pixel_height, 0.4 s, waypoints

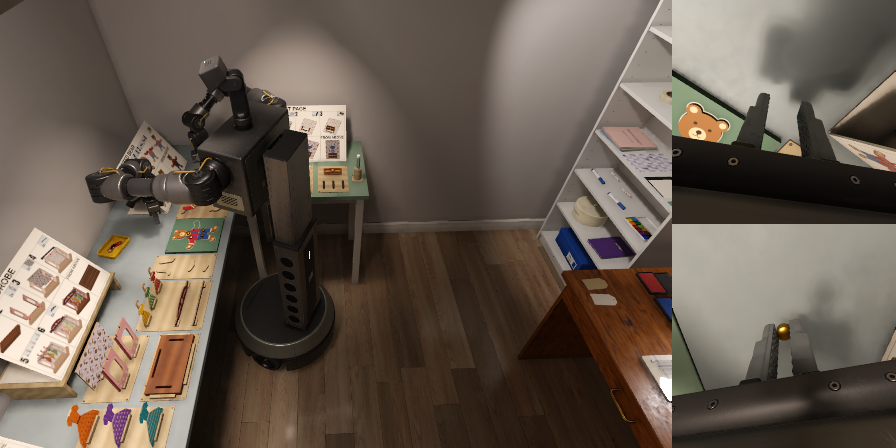R -653 1256 1643, 0 100 0, -96 0 -28, 14. L -810 1265 1297, -11 99 -1, -49 -5 87, 31. Base. Camera 1318, 0 71 71, 100 0 0

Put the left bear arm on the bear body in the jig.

R207170062500500500486 L185201041497518509500 B500500500
